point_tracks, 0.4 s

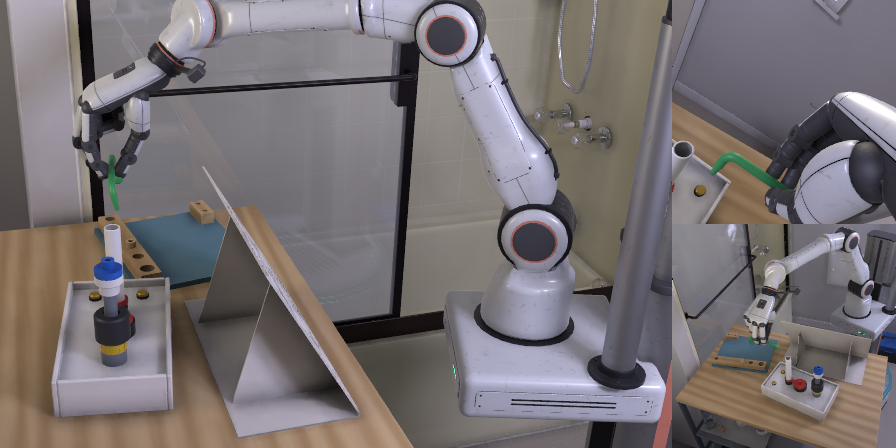R -382 -98 1639, -14 90 42, -96 -3 -27, 6, tips 21 52 176, 33 80 177, 9 79 177, -14 60 80, -31 60 73. Base. Camera 886, 4 -91 -42
0: (113.7, 98.6, 1.588)
1: (118.2, 165.8, 1.642)
2: (102.7, 165.2, 1.635)
3: (0.021, 0.052, 0.176)
4: (0.033, 0.080, 0.177)
5: (0.009, 0.079, 0.177)
6: (-0.014, 0.060, 0.080)
7: (-0.031, 0.060, 0.073)
base: (0.000, 0.000, 0.000)

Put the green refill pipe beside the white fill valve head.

0: (117.6, 99.5, 1.491)
1: (114.6, 170.3, 1.544)
2: (101.8, 168.7, 1.539)
3: (0.023, 0.069, 0.170)
4: (0.032, 0.072, 0.175)
5: (0.008, 0.072, 0.174)
6: (-0.015, 0.060, 0.079)
